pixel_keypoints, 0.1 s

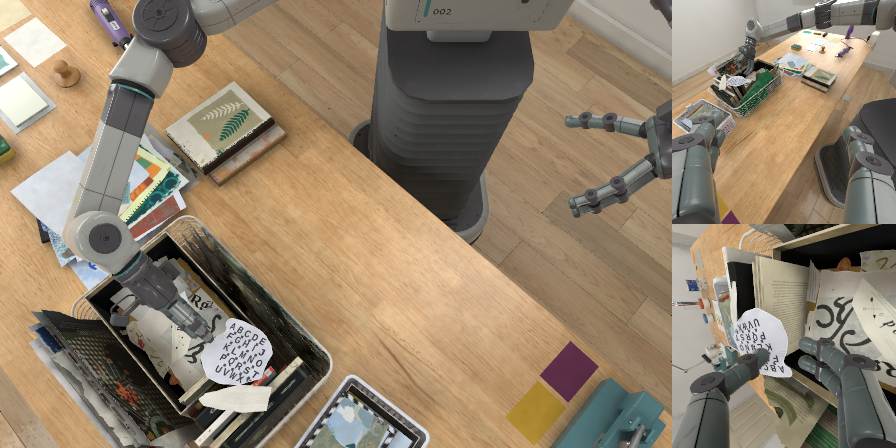R -234 184 925, 54 70 47, -55 -13 82, 32, tips 0 -25 146, 12 24 147, -12 24 147. L 342 -88 757, -84 14 53, 16 -86 49, 126, tips 0 75 145, 12 -74 147, -12 -74 147. Camera 1847, 0 -40 -92

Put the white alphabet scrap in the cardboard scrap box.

R323602509377675506365661510t500500500i500500500m500500500 L839377500737347500743470500
